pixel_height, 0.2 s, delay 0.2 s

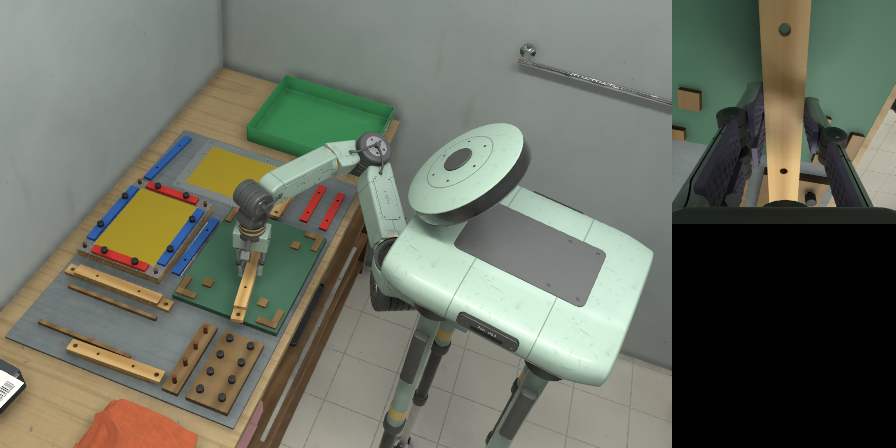R -84 1357 1123, -1 100 0, 99 1 -14, 29. Base. Camera 1457, 7 72 69, 100 -10 0

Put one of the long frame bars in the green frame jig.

R287263084499524498488 B500500500
